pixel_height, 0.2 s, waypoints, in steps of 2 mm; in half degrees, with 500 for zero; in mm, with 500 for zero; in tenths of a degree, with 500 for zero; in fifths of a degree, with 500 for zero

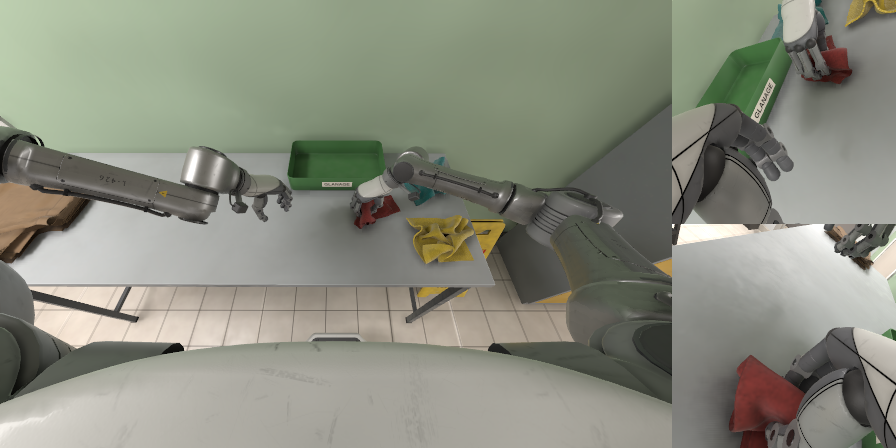R 104 632 450, 0 100 0, -100 0 -7, 12, tips 17 39 132, 25 67 134, 6 68 134, -11 65 131. L -175 525 376, -6 100 -6, -71 -9 -70, 50, tips 13 -18 134, 25 -84 135, 7 -84 135, -12 -84 132. Base. Head 0 57. Camera 1454, 0 84 54, 100 0 0

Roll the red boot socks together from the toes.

R365212411500500500488t500508498i499495499m500496499r500498500 L274211464500500500499t500500500i500500500m500500501r500500500 E500500
